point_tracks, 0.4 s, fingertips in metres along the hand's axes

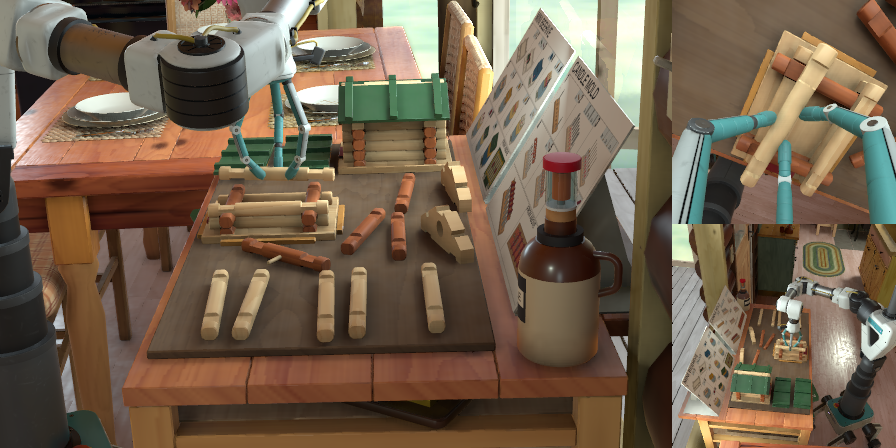R -94 -86 1759, 5 94 35, -11 35 -93, 31, tips 0 -16 201, 21 13 201, -21 13 200. Base. Camera 620, -4 -94 -35
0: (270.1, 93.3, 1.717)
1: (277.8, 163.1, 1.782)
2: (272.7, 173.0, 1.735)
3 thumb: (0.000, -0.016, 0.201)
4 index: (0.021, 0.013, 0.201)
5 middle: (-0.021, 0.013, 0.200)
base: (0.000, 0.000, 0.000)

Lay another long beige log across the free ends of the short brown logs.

0: (266.3, 95.9, 1.727)
1: (271.9, 166.5, 1.786)
2: (269.8, 173.6, 1.752)
3 thumb: (0.000, -0.005, 0.198)
4 index: (0.021, 0.006, 0.200)
5 middle: (-0.020, 0.006, 0.199)
